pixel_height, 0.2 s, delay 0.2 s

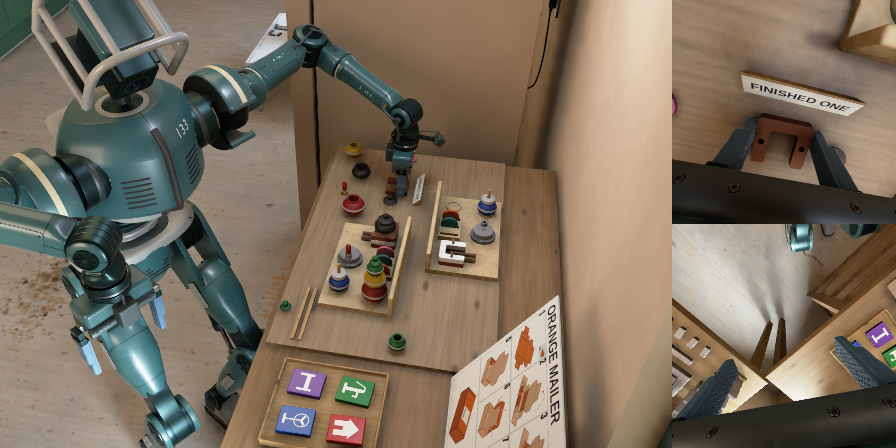R -342 827 692, 0 100 0, 68 0 74, 110. L 150 1061 1398, -1 100 0, -19 0 -98, 60. Base. Camera 1088, -1 65 76, 100 2 0

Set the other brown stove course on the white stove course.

L402180037500501500495
